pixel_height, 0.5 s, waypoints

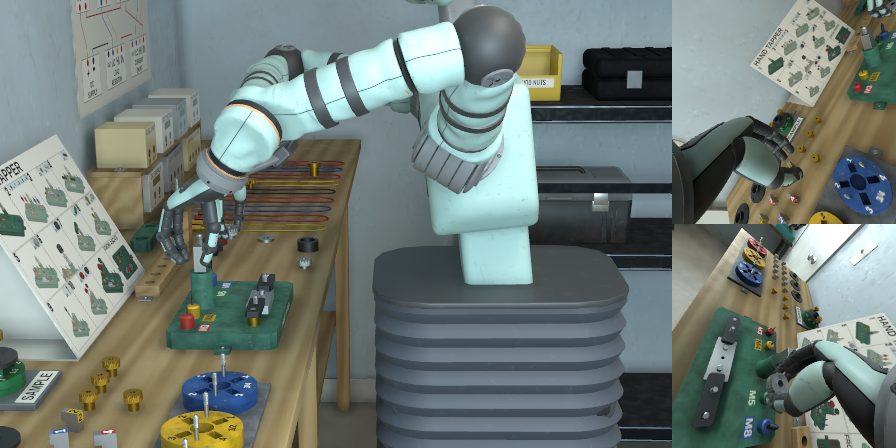R -183 478 1779, 5 100 8, -60 9 -79, 22, tips 12 21 104, 20 56 105, 5 55 106. L -187 400 1361, 0 100 0, 92 0 -39, 19, tips 13 -23 105, 20 -55 105, 5 -55 105. Base. Camera 617, 0 26 97, 100 1 0

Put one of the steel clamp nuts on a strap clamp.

R248255124502495497485t501508498i499495499m500496499 L192255217500500500501t500500500m500499500 B500500500
